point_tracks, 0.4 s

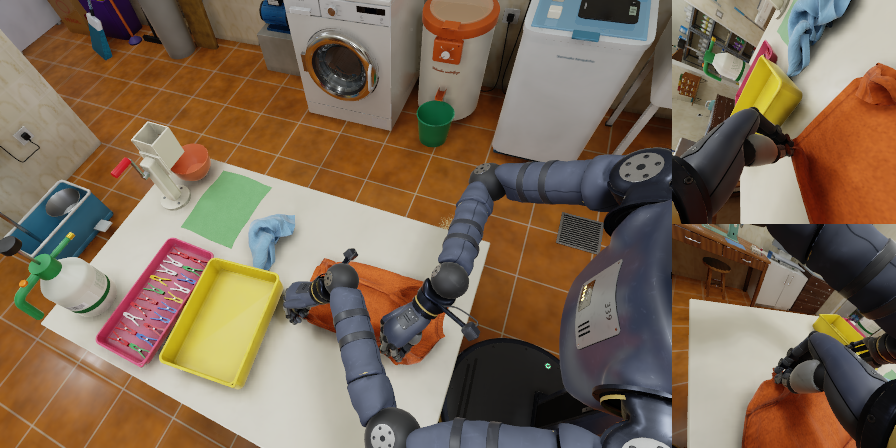R 142 293 882, 2 72 69, -92 30 -27, 0, tips 14 39 125, 21 51 125, 2 54 127, -13 47 122, -28 49 109. L -81 222 1000, -2 73 68, 91 29 -29, 0, tips 16 -44 125, 23 -55 127, 7 -47 125, -13 -47 122, -28 -49 109. Base. Camera 1879, -12 -53 -84
0: (403.7, 324.7, 0.799)
1: (402.4, 351.9, 0.885)
2: (394.6, 355.3, 0.879)
3: (0.014, 0.039, 0.125)
4: (0.021, 0.051, 0.125)
5: (0.002, 0.054, 0.127)
6: (-0.013, 0.047, 0.122)
7: (-0.028, 0.049, 0.109)
10: (301.2, 280.4, 0.919)
11: (306.6, 311.8, 0.997)
12: (299.6, 309.0, 1.003)
13: (0.016, -0.044, 0.125)
14: (0.023, -0.055, 0.127)
15: (0.007, -0.047, 0.125)
16: (-0.013, -0.047, 0.122)
17: (-0.028, -0.049, 0.109)
base: (0.000, 0.000, 0.000)

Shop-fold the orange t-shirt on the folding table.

0: (406.6, 314.3, 0.803)
1: (404.6, 344.4, 0.885)
2: (396.9, 347.8, 0.879)
3: (0.019, 0.079, 0.105)
4: (0.019, 0.032, 0.116)
5: (0.005, 0.040, 0.120)
6: (-0.013, 0.048, 0.122)
7: (-0.028, 0.050, 0.109)
10: (304.1, 274.3, 0.921)
11: (307.5, 307.8, 0.996)
12: (300.5, 304.9, 1.002)
13: (0.020, -0.083, 0.105)
14: (0.019, -0.031, 0.116)
15: (0.005, -0.038, 0.120)
